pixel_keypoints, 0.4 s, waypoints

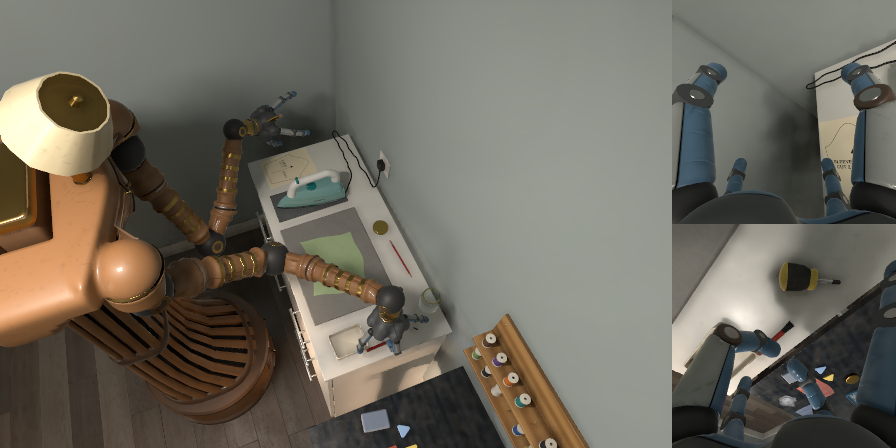R 169 382 1551, 4 59 81, 39 73 -56, 20, tips 0 -20 163, 146 0 157, 0 20 163, -96 0 183. L -202 -418 1859, 56 -31 77, 77 54 -34, 195, tips 0 110 179, 110 0 179, 0 -110 179, -110 0 179. Camera 1586, -1 -53 -85

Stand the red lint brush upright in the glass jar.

R551647504547664501551675505t500500501i500500500m500500500r530500502 L429350500
